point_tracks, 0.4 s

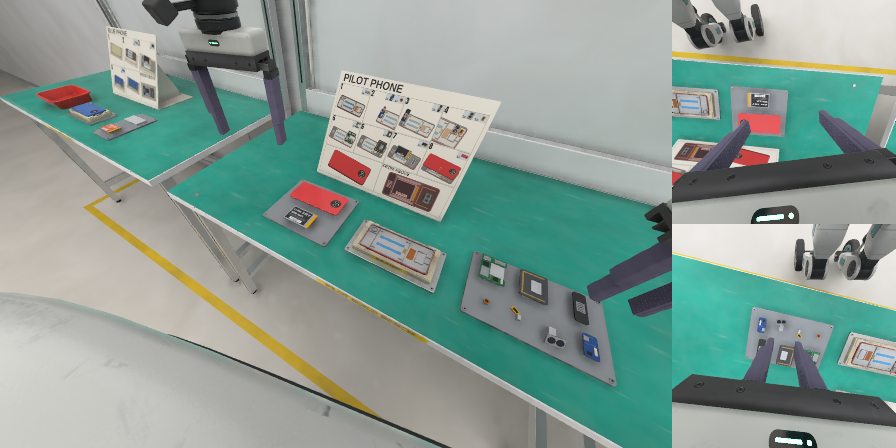R 400 104 315, 0 65 76, -90 -34 29, 37. L -178 -193 470, 0 65 76, -95 -23 20, 128. Base. Camera 464, 0 -65 -76
0: (735.8, 248.5, 0.224)
1: (646.3, 305.9, 0.306)
2: (594.7, 288.3, 0.323)
10: (229.8, 62.5, 0.379)
11: (220.3, 125.8, 0.485)
12: (282.0, 136.4, 0.455)
base: (0.000, 0.000, 0.000)

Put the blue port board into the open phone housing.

0: (724.3, 298.6, 0.257)
1: (647.2, 339.2, 0.338)
2: (599.7, 320.2, 0.357)
10: (229.8, 62.3, 0.379)
11: (220.3, 125.6, 0.485)
12: (282.0, 136.3, 0.455)
